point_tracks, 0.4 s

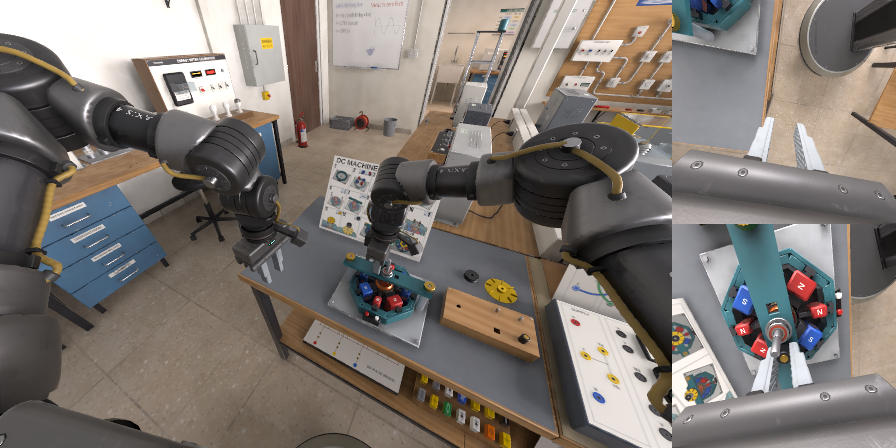R 120 120 639, 0 76 65, -46 58 -67, 17. L -145 109 513, 0 76 65, -51 55 -66, 29. Base. Camera 631, 0 -76 -65
0: (383.0, 234.8, 0.561)
1: (379.1, 260.8, 0.651)
2: (374.8, 269.8, 0.627)
10: (260.5, 232.0, 0.435)
11: (263.8, 278.3, 0.497)
12: (278.7, 263.5, 0.529)
base: (0.000, 0.000, 0.000)

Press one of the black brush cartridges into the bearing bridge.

0: (383.1, 233.6, 0.559)
1: (379.9, 258.4, 0.653)
2: (374.1, 270.4, 0.621)
10: (260.3, 232.0, 0.434)
11: (263.7, 278.3, 0.496)
12: (278.5, 263.5, 0.528)
